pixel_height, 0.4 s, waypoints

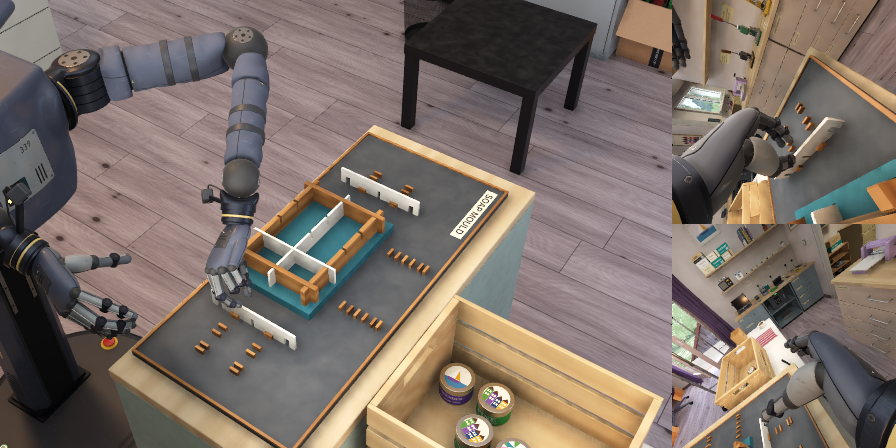R -330 948 827, 89 41 23, 22 6 -97, 96, tips 15 -12 123, 21 106 124, 4 106 125, -13 107 122, -28 104 102. L -194 1191 1017, 35 88 -33, 60 6 79, 16, tips 15 -31 125, 24 -62 125, 7 -63 126, -10 -40 66, -21 -40 59. Camera 1273, -1 70 71, 100 1 0

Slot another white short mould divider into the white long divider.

R125286325500500500500 L239297075500500500499t500500500i500500500m500500500r500500500l500501501
